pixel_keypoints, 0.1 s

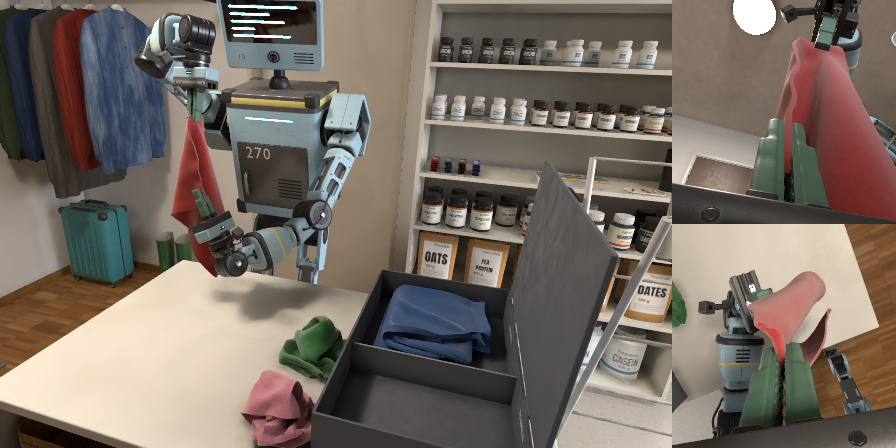R -366 -276 1136, -9 98 19, -88 -17 44, 4. L -360 -81 1153, -37 -92 -16, 39 -31 87, 3. Base. Camera 1467, 4 -94 -35

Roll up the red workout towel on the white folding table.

R359269507360341504355340500 L387512495367451495363453500 B500500500
